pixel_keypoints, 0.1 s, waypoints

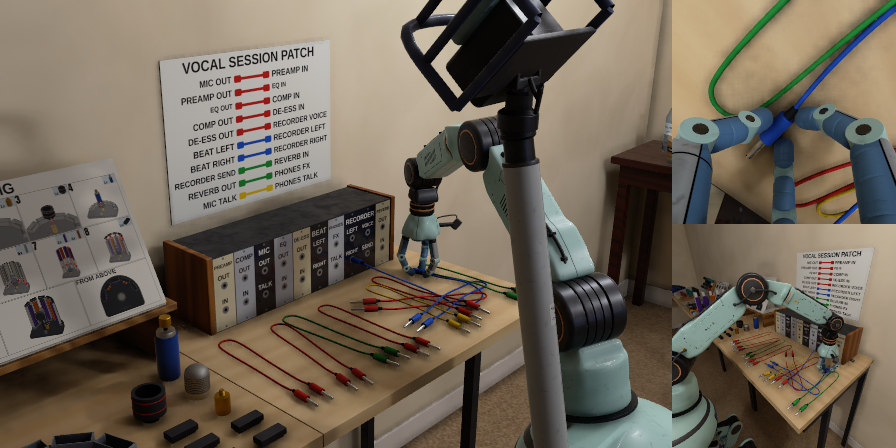R 207 113 1971, 0 94 34, -35 32 -88, 22, tips 0 -19 146, 17 9 146, -17 10 146. Base. Camera 782, 0 -94 -33

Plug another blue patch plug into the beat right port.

R584499500584563498580570502t500504500i496498500m504498500 B500500500
